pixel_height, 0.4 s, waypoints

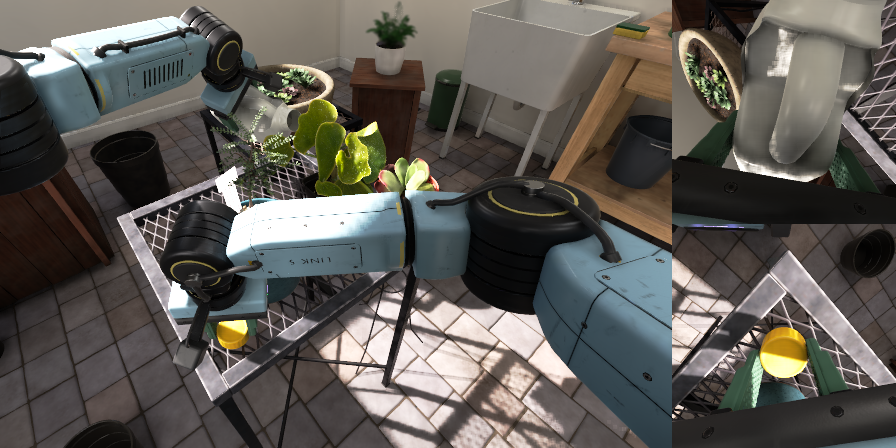R -154 460 248, -10 99 9, -99 -9 -14, 46. L -193 314 665, -4 78 63, -42 56 -72, 82. Camera 504, 0 70 71, 100 0 0

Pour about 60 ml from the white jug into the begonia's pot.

R233332026500500500520 L242106191500500500491
